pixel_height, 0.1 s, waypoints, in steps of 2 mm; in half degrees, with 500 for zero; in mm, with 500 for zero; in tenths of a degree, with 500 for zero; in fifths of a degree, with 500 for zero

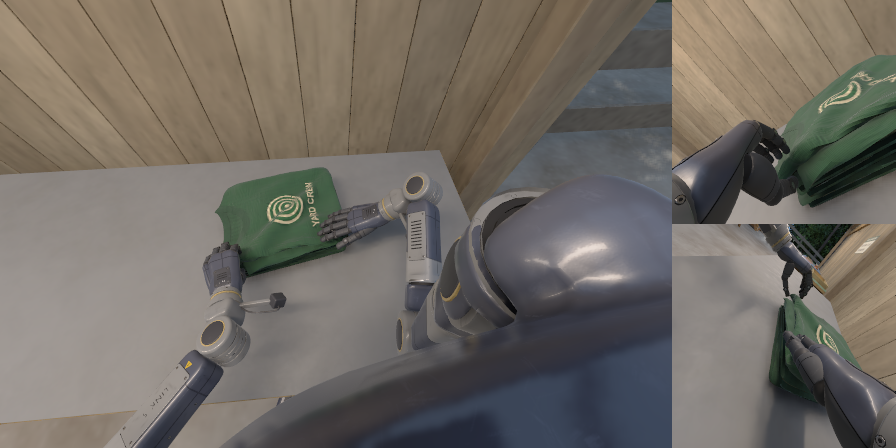R 58 628 337, -10 99 1, -99 -10 -5, 28, tips 56 104 74, 27 144 97, 5 151 105, -18 144 97, -40 123 85. L -247 596 256, -17 85 49, 29 52 -80, 34, tips 15 -22 124, 21 -71 125, 4 -71 125, -13 -71 122, -28 -72 109. Base. Head -28 58. Camera 687, 0 85 53, 100 0 0

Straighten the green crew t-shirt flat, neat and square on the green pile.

R356238033500500500501t499500499i500499500m500502497r500500500l500500500 L238262046499500500498t500500500i500499500m500500500r500499500l500499500 B500500500 E500500
